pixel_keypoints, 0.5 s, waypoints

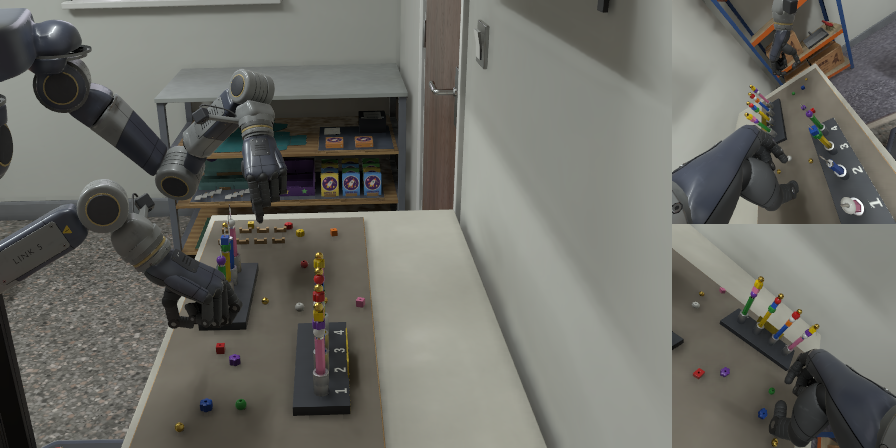R -194 156 1102, 2 92 40, 100 -3 0, 14, tips 17 26 106, 17 68 108, 7 44 74, -10 40 66, -21 39 59. L -147 -24 1411, 2 92 39, -22 -37 90, 16, tips 15 -25 124, 15 -69 126, 7 -43 74, -10 -41 66, -21 -39 59. Base. Camera 1462, -3 -92 -39

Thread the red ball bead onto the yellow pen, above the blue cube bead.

R360547500t500500500m500500500r500500500l500500500 L465452588462527585472538587t500500500i500500500m500500500r500500500l500500500 B500500500
